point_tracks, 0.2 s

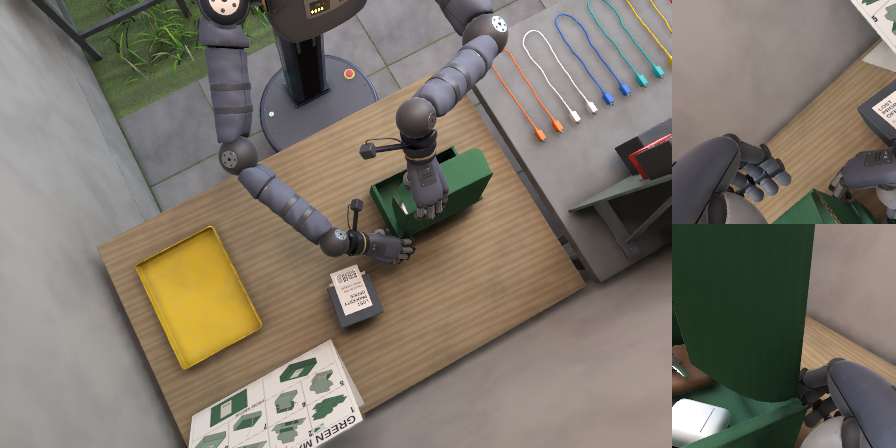R 170 33 1139, 40 -18 90, 87 36 -32, 52, tips 15 13 124, 21 81 125, 4 81 125, -13 80 122, -28 83 109. L 175 -53 928, 3 21 98, -35 -91 20, 53, tips 14 -13 124, 21 -82 125, 4 -81 125, -13 -82 122, -27 -84 109. Base. Camera 1174, 0 -15 -99
0: (383.7, 245.1, 1.032)
1: (384.7, 230.3, 1.151)
2: (408.9, 240.1, 1.128)
3: (0.015, 0.013, 0.124)
4: (0.021, 0.081, 0.125)
5: (0.004, 0.081, 0.125)
6: (-0.013, 0.080, 0.122)
7: (-0.028, 0.083, 0.109)
10: (422.4, 183.1, 0.810)
11: (406.7, 184.6, 0.935)
12: (419.3, 214.0, 0.920)
13: (0.014, -0.013, 0.124)
14: (0.021, -0.082, 0.125)
15: (0.004, -0.081, 0.125)
16: (-0.013, -0.082, 0.122)
17: (-0.027, -0.084, 0.109)
base: (0.000, 0.000, 0.000)

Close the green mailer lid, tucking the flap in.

0: (383.7, 244.9, 1.032)
1: (384.8, 230.2, 1.151)
2: (408.9, 239.9, 1.128)
3: (0.015, 0.014, 0.124)
4: (0.021, 0.080, 0.125)
5: (0.004, 0.080, 0.125)
6: (-0.013, 0.081, 0.122)
10: (407.6, 166.9, 0.855)
11: (394.3, 170.1, 0.980)
12: (406.4, 198.6, 0.965)
13: (0.015, -0.012, 0.124)
14: (0.021, -0.081, 0.125)
15: (0.004, -0.080, 0.125)
17: (-0.027, -0.083, 0.109)
